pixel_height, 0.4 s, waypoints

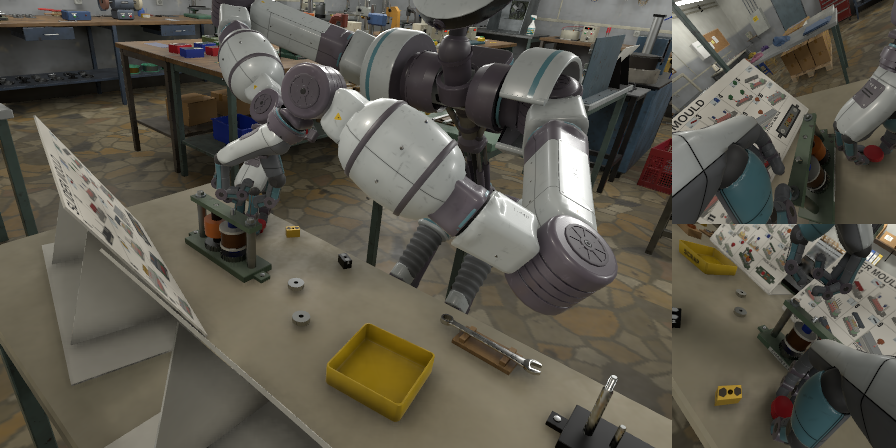R -146 491 913, 0 100 0, -37 0 -93, 22, tips 21 34 153, 31 80 154, 6 74 154. L -135 372 746, 0 100 1, 99 0 -11, 5, tips 24 -40 133, 26 -77 135, 8 -54 93. Base. Camera 514, 3 47 88, 100 -7 0

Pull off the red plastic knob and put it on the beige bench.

R256222021500500500503t500499500i500501500m500501500 L247206142500500500499t500500500i500500500
